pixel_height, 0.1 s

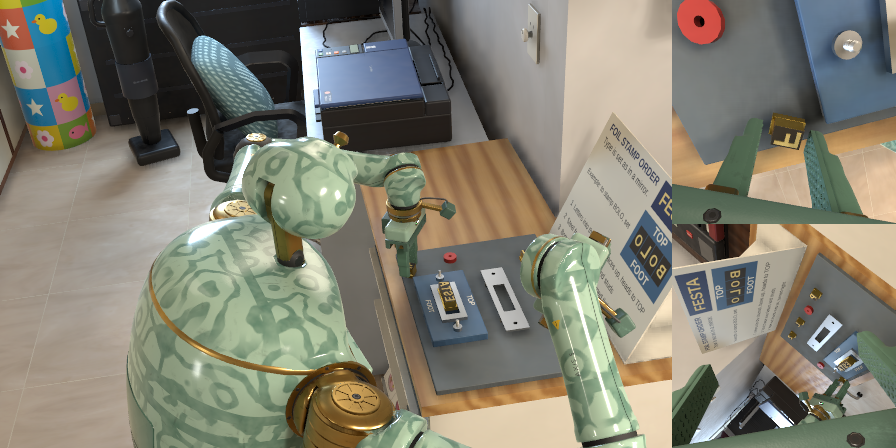R 264 774 987, 30 66 69, -56 71 -44, 110. L 43 1061 1467, 0 100 0, -40 0 -92, 34. Camera 1096, -5 54 84, 100 10 0

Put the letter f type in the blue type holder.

R580286322 L407264035500500500466
